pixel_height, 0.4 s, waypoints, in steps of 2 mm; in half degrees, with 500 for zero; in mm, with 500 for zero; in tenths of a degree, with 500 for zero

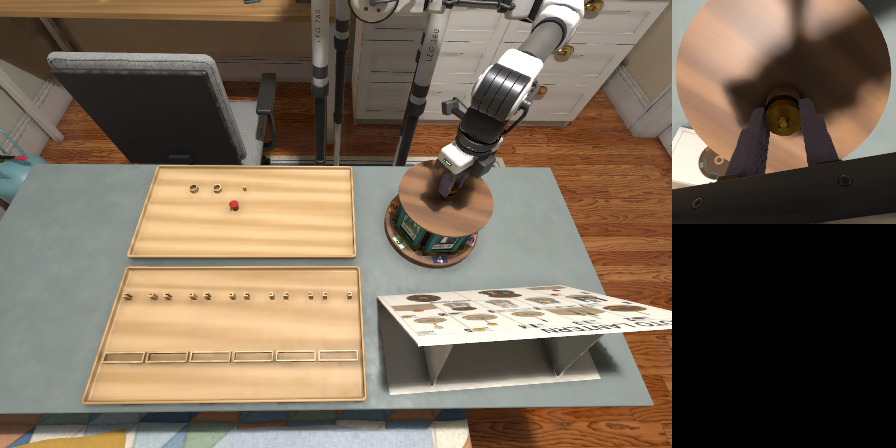R 248 539 415, 0 100 0, 82 0 57, 27. Base. Camera 1509, 2 86 51, 100 -2 0

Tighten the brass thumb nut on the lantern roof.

R450185485500594500473 B500500500
